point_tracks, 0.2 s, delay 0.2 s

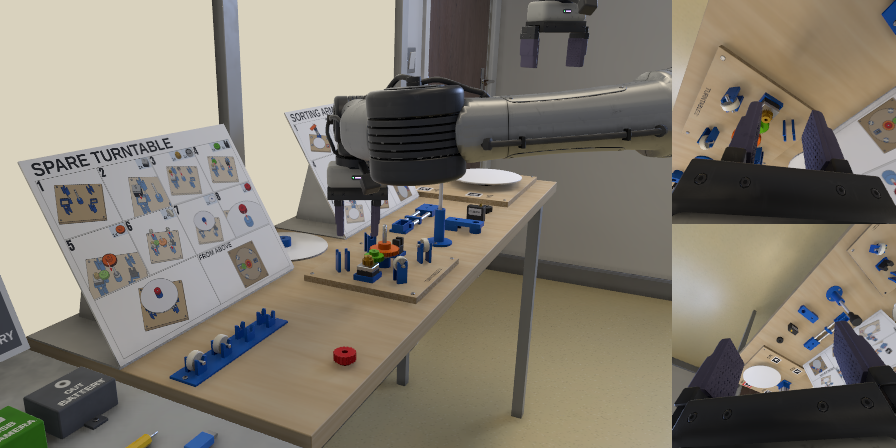R 404 -305 1159, 0 96 29, -93 11 -34, 94. L 35 4 1009, 1 96 29, -100 0 4, 44. Base. Camera 1217, -1 -96 -29
0: (557.7, -8.7, 1.125)
1: (575.9, 59.2, 1.178)
2: (526.1, 60.2, 1.140)
10: (356.7, 152.1, 0.975)
11: (337.0, 225.2, 1.010)
12: (376.2, 225.3, 1.008)
base: (0.000, 0.000, 0.000)

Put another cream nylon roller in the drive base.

10: (310.9, 161.4, 0.903)
11: (291.6, 238.4, 0.944)
12: (332.6, 241.0, 0.932)
